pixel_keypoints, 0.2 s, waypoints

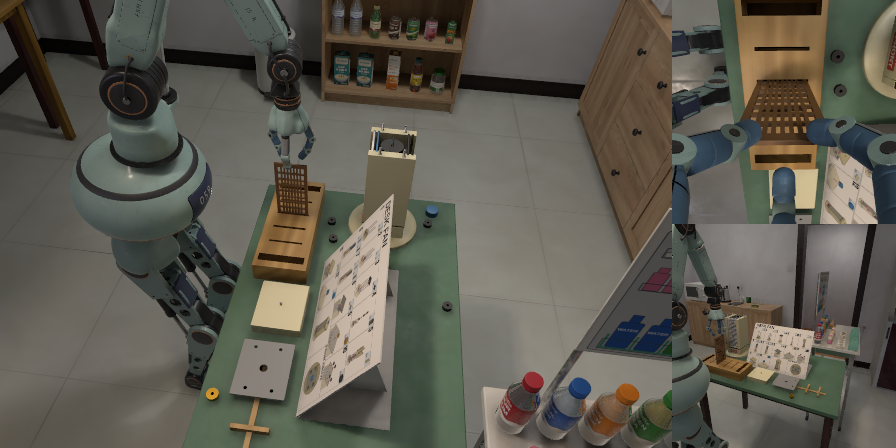R -110 -164 1258, -2 70 72, 79 45 -42, 38, tips 0 -27 146, 24 13 147, -23 13 147. Base. Camera 1041, 3 -70 -72

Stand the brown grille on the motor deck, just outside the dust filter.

R451345510446401508461413510t500501500i499500500m501500500 B500500500
